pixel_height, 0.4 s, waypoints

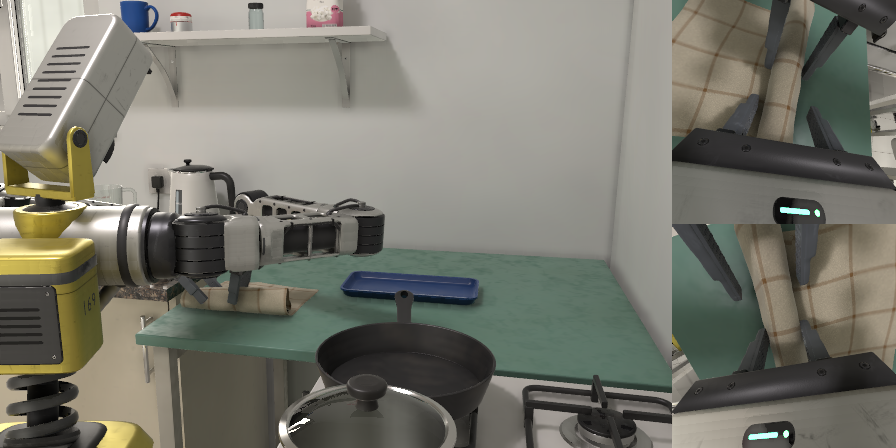R -219 446 1321, -20 97 12, 27 -7 96, 45. L -285 449 1336, 67 70 -23, -27 -6 -96, 68. Base. Camera 484, 0 21 98, 100 1 0

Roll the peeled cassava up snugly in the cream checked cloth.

R237290043420501523484 L208290040548500486488 B500500500
